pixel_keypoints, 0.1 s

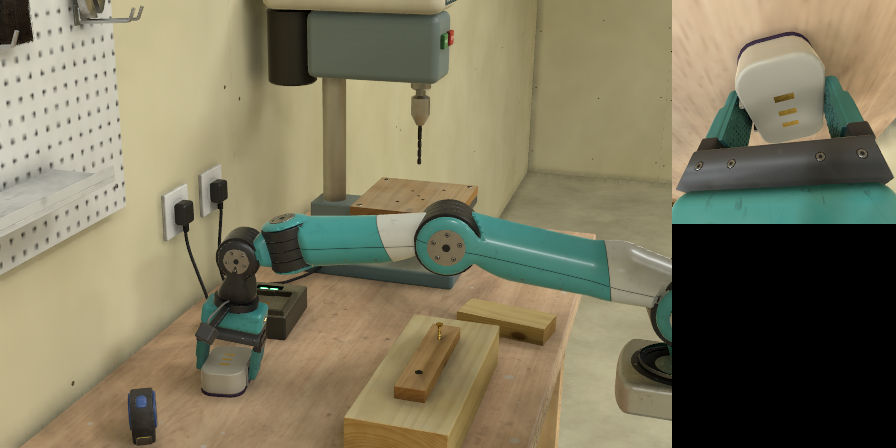R -169 219 1561, -14 93 34, -98 -19 9, 73. Camera 741, 0 -95 -32

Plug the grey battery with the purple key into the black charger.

R402599499419709500368692499
